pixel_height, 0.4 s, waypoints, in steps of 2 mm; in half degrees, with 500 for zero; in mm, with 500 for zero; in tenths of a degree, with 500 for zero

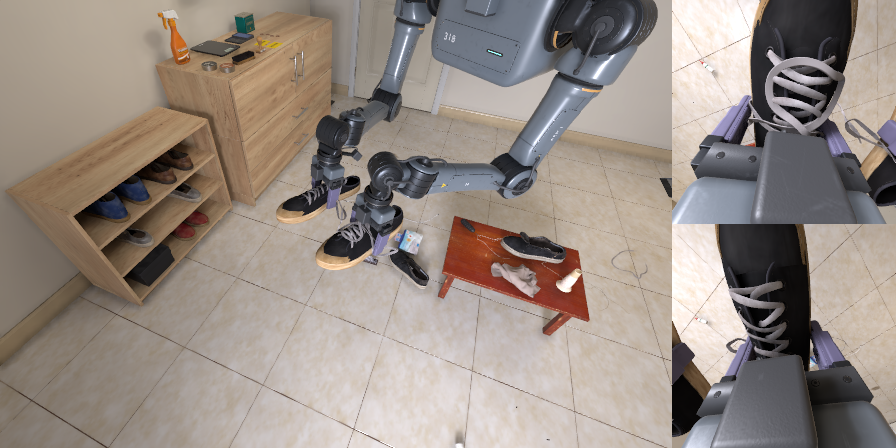R -19 627 715, -11 99 -8, -59 0 81, 70. L 98 627 552, -11 99 -8, -59 0 81, 87. Base. Camera 1405, 2 72 69, 100 -3 0

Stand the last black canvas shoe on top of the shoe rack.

R323196389500500500491 L365237389500499500460 B512497492
